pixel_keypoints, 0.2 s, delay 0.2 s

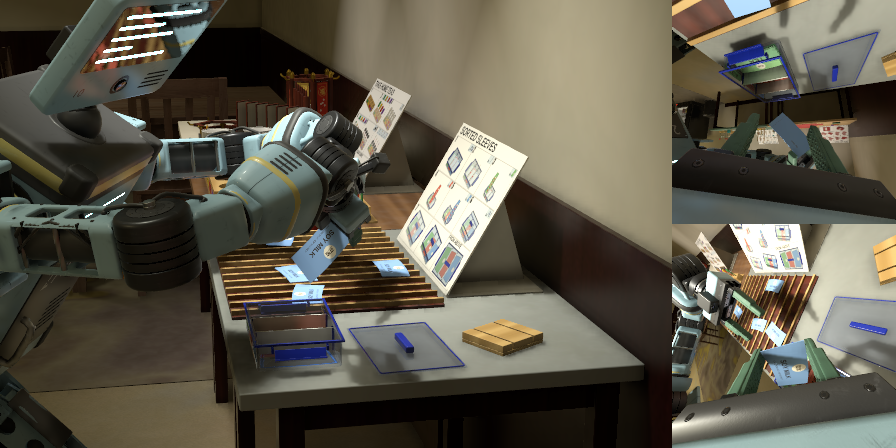R 7 2 1688, 10 39 92, 69 64 -35, 56. L -16 -5 1837, -9 77 -63, 94 -14 -31, 67. Base. Camera 625, 0 -97 -25

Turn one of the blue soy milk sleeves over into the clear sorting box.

R490454510484518499507557487 L490421498505492498471518512 B500500500
